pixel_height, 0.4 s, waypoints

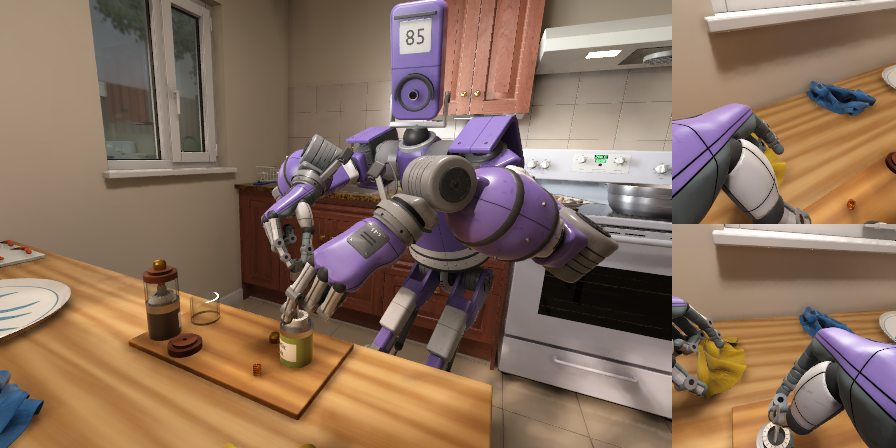R -60 174 514, 25 89 -39, -84 1 -54, 3, tips 15 33 124, 16 58 126, 7 44 64, -10 42 56. L -24 192 394, -39 87 31, 63 1 78, 47, tips 15 -4 124, 15 -89 125, 6 -44 74, -10 -40 66. Base. Camera 368, 1 21 98, 100 -3 0

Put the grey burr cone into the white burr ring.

R294276164500500501497t502515495i503486495m500500500r500500500 L312303176500500500499t500500500m500500500r500500500 B500500500
